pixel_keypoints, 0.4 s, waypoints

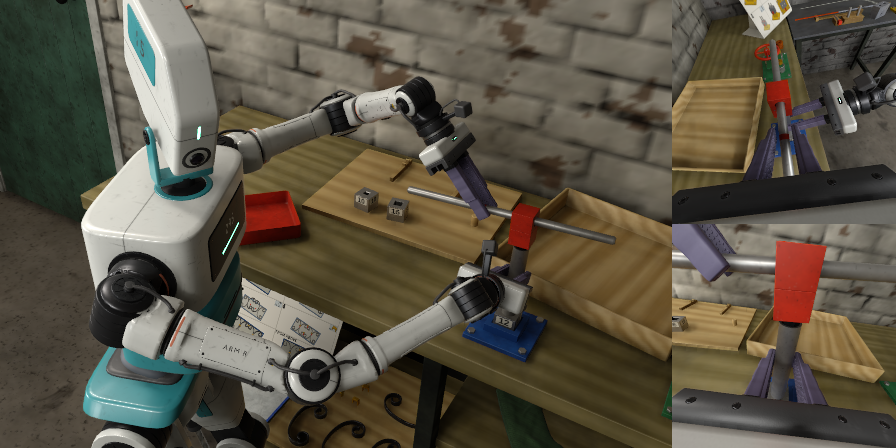R 361 101 1408, 52 -11 85, 82 33 -46, 31. L 294 -31 1375, 55 82 14, -54 47 -70, 28. Base. Camera 1025, 2 -83 -56

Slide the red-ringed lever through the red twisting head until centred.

R658590500673571495682576505 L616399500646479507649472493 B500500500
